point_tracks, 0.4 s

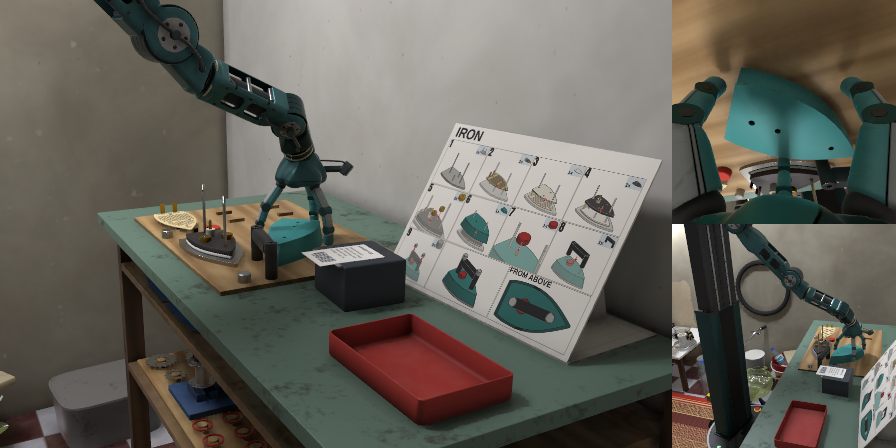R -68 12 1461, -1 97 26, -29 25 -92, 145, tips 0 -80 152, 68 39 153, -73 42 152. Base. Camera 440, 1 -96 -26
0: (300.0, 168.9, 1.429)
1: (313.6, 218.7, 1.537)
2: (285.4, 240.2, 1.384)
3: (0.000, -0.080, 0.152)
4: (0.068, 0.039, 0.153)
5: (-0.073, 0.042, 0.152)
base: (0.000, 0.000, 0.000)

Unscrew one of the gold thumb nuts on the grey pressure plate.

0: (300.1, 160.6, 1.426)
1: (313.6, 211.2, 1.532)
2: (285.8, 231.6, 1.382)
5: (-0.069, 0.040, 0.153)
